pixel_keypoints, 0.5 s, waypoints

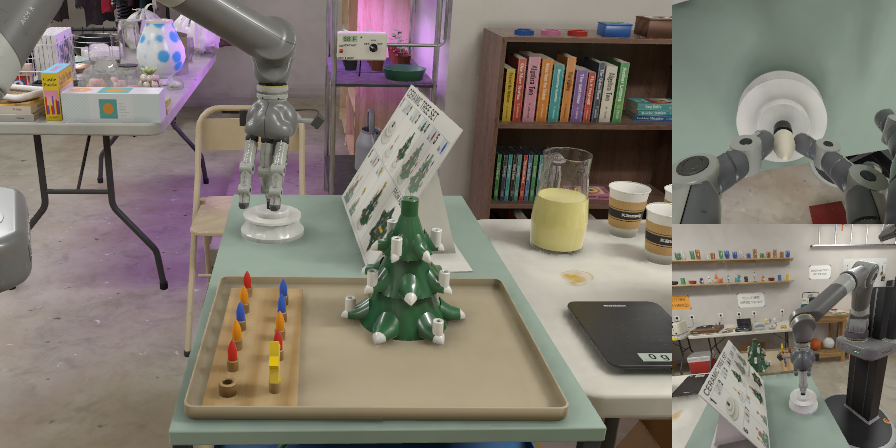R -127 -74 1479, -3 95 31, -18 30 -94, 17, tips 0 -21 176, 30 95 176, 0 19 178, -30 94 177. Base. Camera 555, 2 -93 -36

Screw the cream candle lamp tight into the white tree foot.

R437356500439443494431445508t500507497i500500500m500488496r500500500 B500500500
